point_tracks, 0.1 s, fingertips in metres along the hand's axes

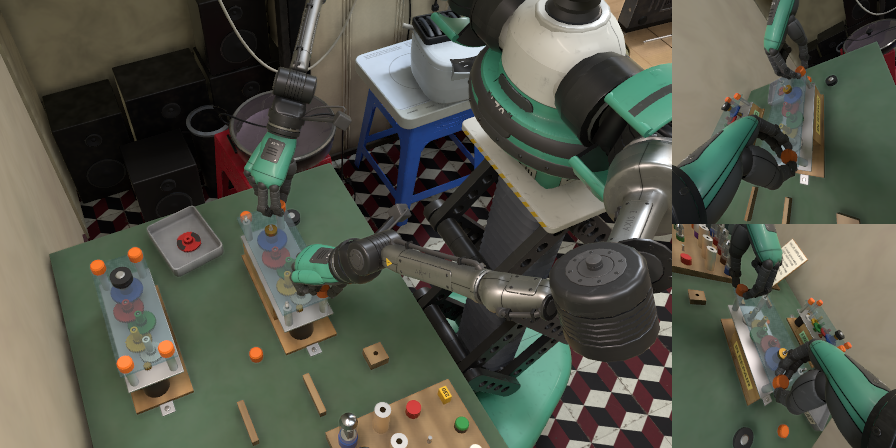R -104 -37 1250, 0 64 77, -44 69 -58, 14, tips 12 32 124, 24 60 125, 6 63 125, -10 43 56, -22 42 51. L -22 109 1130, 1 63 77, 83 42 -35, 14, tips 19 -33 124, 24 -64 125, 6 -60 124, -10 -43 56, -22 -42 51. Base. Camera 1085, 0 -63 -77
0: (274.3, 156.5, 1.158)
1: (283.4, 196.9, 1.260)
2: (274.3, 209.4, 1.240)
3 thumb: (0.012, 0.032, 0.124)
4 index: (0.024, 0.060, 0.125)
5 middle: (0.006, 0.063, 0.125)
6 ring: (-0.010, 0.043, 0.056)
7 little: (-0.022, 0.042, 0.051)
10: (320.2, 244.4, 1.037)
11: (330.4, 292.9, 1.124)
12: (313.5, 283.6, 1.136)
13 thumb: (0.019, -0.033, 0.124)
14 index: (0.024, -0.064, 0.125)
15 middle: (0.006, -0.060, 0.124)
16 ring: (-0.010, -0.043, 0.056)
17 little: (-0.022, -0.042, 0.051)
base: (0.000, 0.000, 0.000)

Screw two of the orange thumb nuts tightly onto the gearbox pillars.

0: (274.8, 155.8, 1.157)
1: (281.9, 198.9, 1.255)
2: (276.5, 206.2, 1.243)
3 thumb: (0.025, 0.049, 0.119)
4 index: (0.022, 0.055, 0.122)
5 middle: (0.006, 0.052, 0.120)
7 little: (-0.021, 0.042, 0.051)
10: (320.8, 243.5, 1.039)
11: (327.6, 290.8, 1.127)
12: (318.7, 283.9, 1.136)
13 thumb: (0.009, -0.048, 0.118)
14 index: (0.023, -0.054, 0.122)
15 middle: (0.007, -0.056, 0.122)
16 ring: (-0.011, -0.043, 0.056)
17 little: (-0.021, -0.041, 0.051)
